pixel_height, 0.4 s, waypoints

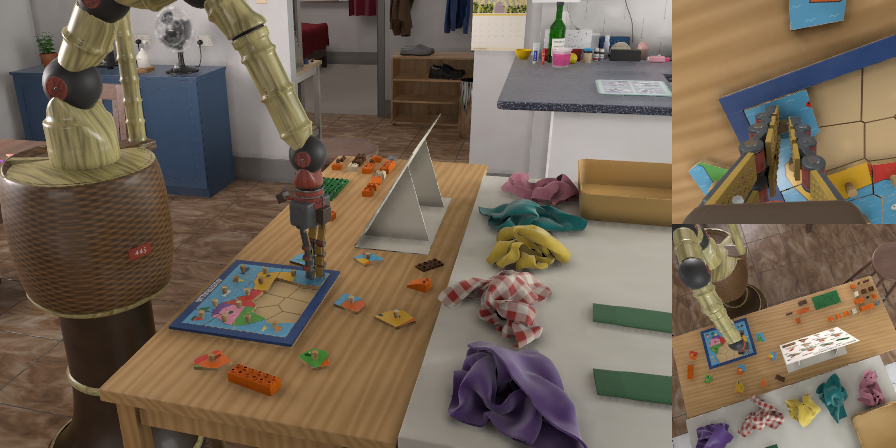R -74 688 1394, 0 100 0, -56 0 -83, 9. Base. Camera 725, -1 38 92, 100 3 0

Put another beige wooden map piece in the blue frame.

R312270034500500500516 B500500500
